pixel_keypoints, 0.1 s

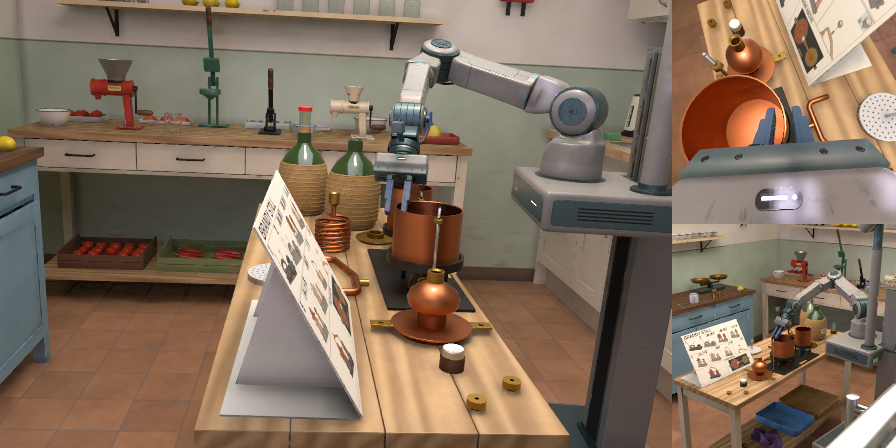R 124 -31 1317, -16 90 -40, -98 -8 20, 22. Base. Camera 1231, 5 -97 -25

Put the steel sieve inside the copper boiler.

R563384496566458495545456496 B500500500
